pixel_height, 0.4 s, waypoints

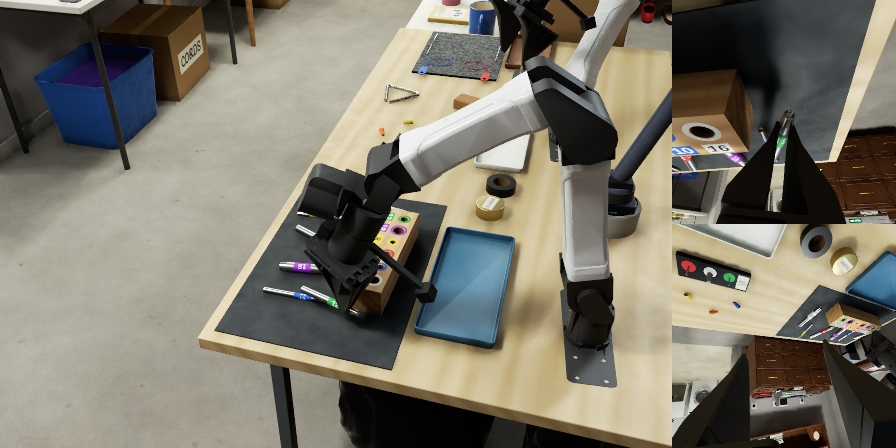R 322 547 1244, -54 82 -19, 32 -1 -95, 75. L -9 747 782, -37 92 15, -59 -11 -80, 11. Camera 790, -2 60 80, 100 4 0

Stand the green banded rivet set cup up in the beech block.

R516053243500500500500 L351258103450557514490
